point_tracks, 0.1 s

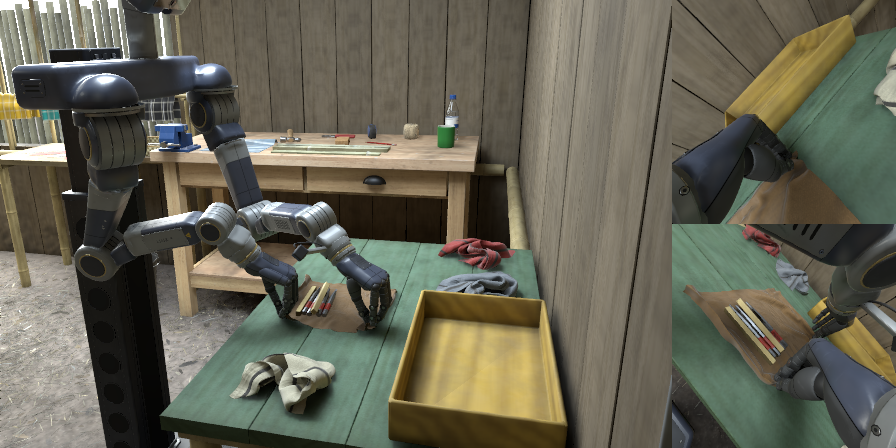R -117 182 1243, 6 95 31, 99 -8 6, 0, tips 13 44 125, 21 53 126, 4 48 126, -13 47 122, -28 49 109. L 74 197 1189, 16 97 21, -80 1 60, 0, tips 14 -38 125, 17 -51 126, 4 -47 125, -13 -47 122, -28 -49 109. Base. Camera 580, -2 -95 -30
0: (275.9, 255.4, 1.206)
1: (276.1, 307.7, 1.242)
2: (285.4, 306.8, 1.244)
3: (0.013, 0.044, 0.125)
4: (0.021, 0.053, 0.126)
5: (0.004, 0.048, 0.126)
6: (-0.013, 0.047, 0.122)
7: (-0.028, 0.049, 0.109)
10: (361.8, 263.4, 1.164)
11: (366.6, 318.2, 1.195)
12: (374.8, 319.1, 1.183)
13: (0.014, -0.038, 0.125)
14: (0.017, -0.051, 0.126)
15: (0.004, -0.047, 0.125)
16: (-0.013, -0.047, 0.122)
17: (-0.028, -0.049, 0.109)
base: (0.000, 0.000, 0.000)

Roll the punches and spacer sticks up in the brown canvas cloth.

0: (275.8, 255.4, 1.206)
1: (276.1, 307.6, 1.243)
2: (285.3, 306.8, 1.244)
3: (0.018, 0.073, 0.112)
4: (0.019, 0.033, 0.118)
5: (0.005, 0.040, 0.122)
10: (361.9, 263.9, 1.164)
11: (367.1, 318.8, 1.195)
12: (375.3, 319.6, 1.183)
13: (0.018, -0.062, 0.115)
14: (0.019, -0.036, 0.120)
15: (0.005, -0.042, 0.122)
